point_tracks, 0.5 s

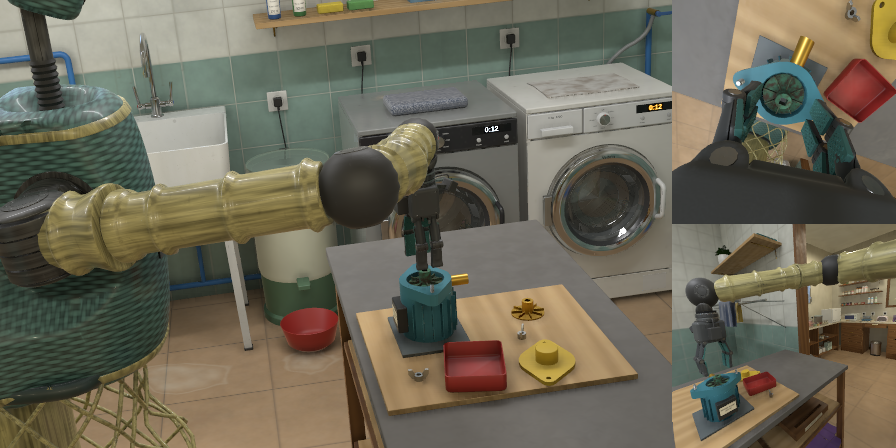R 171 58 1878, 9 93 36, 23 34 -91, 64. Camera 934, -9 -93 -36
0: (418.6, 195.2, 1.834)
1: (415.7, 244.9, 1.916)
2: (428.9, 260.4, 1.839)

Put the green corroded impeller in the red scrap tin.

0: (419.9, 211.3, 1.848)
1: (418.2, 261.4, 1.922)
2: (428.9, 274.4, 1.860)
